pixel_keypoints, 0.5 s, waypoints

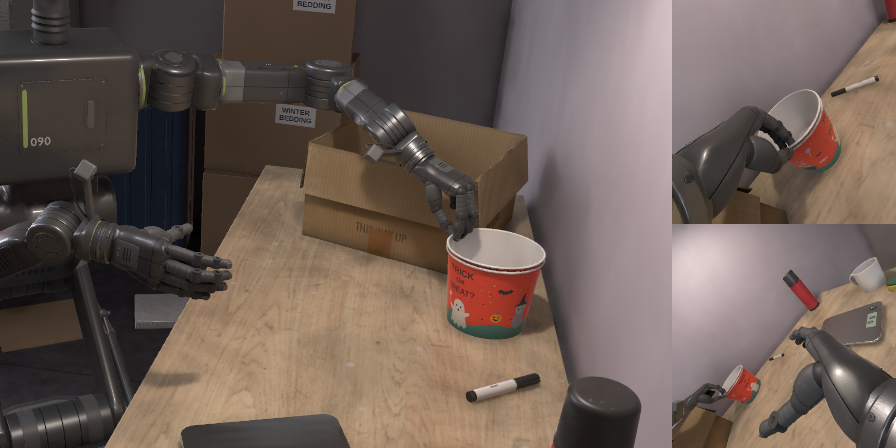R -188 34 1331, 85 -1 53, 50 38 -78, 96, tips 15 -27 114, 21 121 114, 4 122 115, -13 122 112, -29 118 91. L 213 15 1597, 19 96 21, -81 3 58, 0, tips 16 -40 123, 25 -52 125, 8 -53 125, -10 -41 57, -22 -40 52. Camera 1556, 9 -92 -39

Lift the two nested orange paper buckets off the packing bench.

Rt500499500i500499500m500499500r500500499l500500500 L606399498614497496624496495t501470484i495513493m496518489r499498498l500499499
